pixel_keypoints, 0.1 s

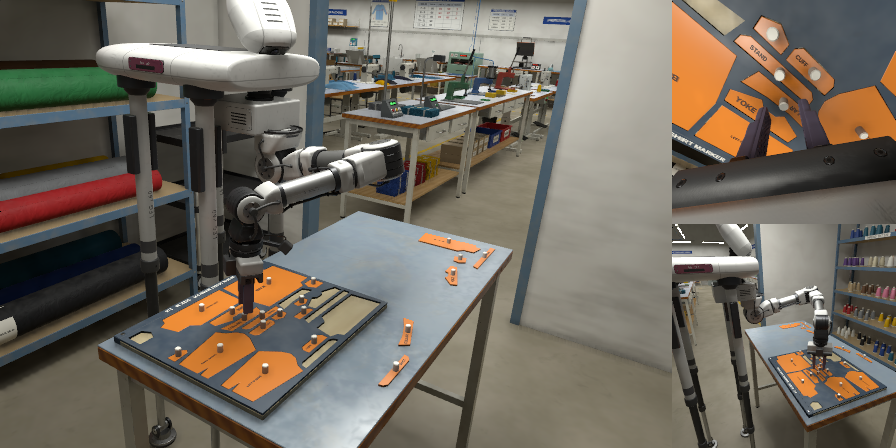R -196 172 1111, -6 93 35, 39 35 -85, 34. Base. Camera 622, 6 -93 -35

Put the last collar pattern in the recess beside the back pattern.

R424534496419601497425619496 B500500500
